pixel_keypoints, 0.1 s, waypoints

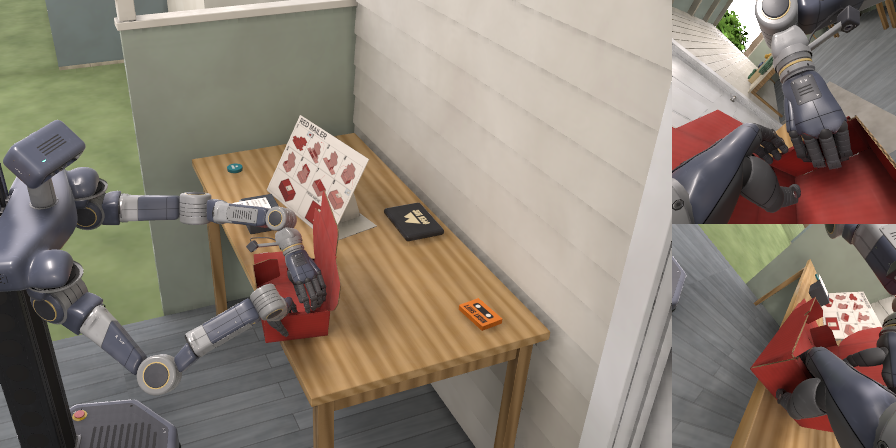R -136 289 1954, 33 75 57, -26 -51 82, 3, tips 15 46 122, 20 65 124, 4 64 124, -12 63 121, -27 64 109. L -83 212 1968, 18 92 36, -38 -28 88, 47, tips 15 -16 124, 21 -80 125, 4 -76 125, -12 -77 121, -28 -79 109. Base. Camera 2085, 0 -85 -52

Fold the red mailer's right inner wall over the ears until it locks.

R431617501449665503449660500t500503498i500498499m500498499r500500500l500501500 L462564504465616504472630508t500500500i500512499m500495503r500499500l500500500 B500500500
